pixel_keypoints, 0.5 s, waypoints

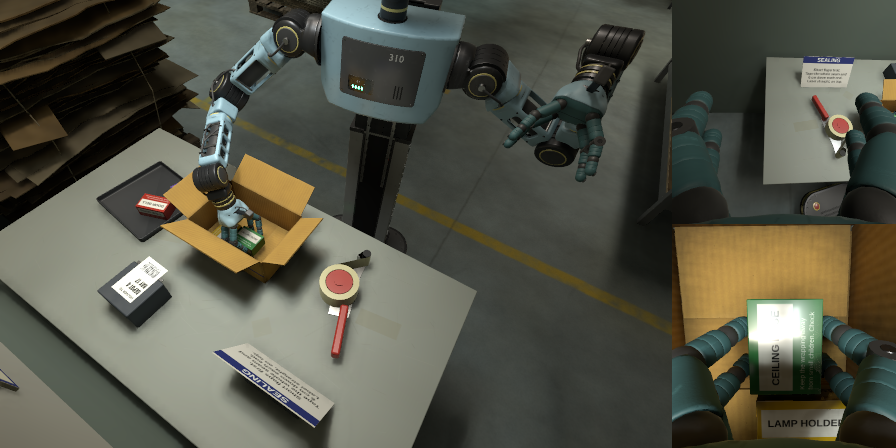R -258 44 1053, 28 73 62, -53 66 -54, 51, tips 19 -33 131, 19 35 131, -19 35 131, -19 -33 131. L 371 -122 626, -53 85 -2, -82 -50 27, 112, tips 19 66 131, 19 -66 131, -19 -66 131, -19 66 131. Base. Camera 914, 4 -61 -79

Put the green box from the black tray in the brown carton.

R394478510421511511404537507t500498500i500502500m500502500r500498500 L745308500674370500748421500 B500500500
